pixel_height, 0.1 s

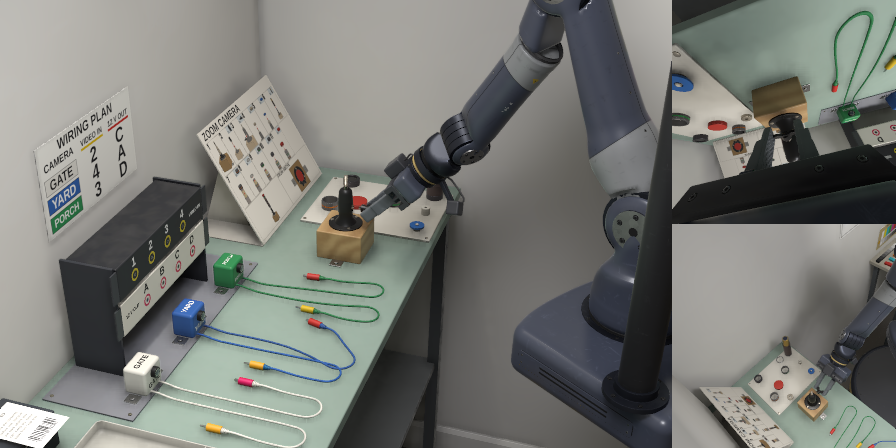R 62 824 1533, -67 71 23, -32 0 -95, 30. Camera 912, 0 49 87, 100 0 0

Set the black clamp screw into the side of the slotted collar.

R368207088500500500495
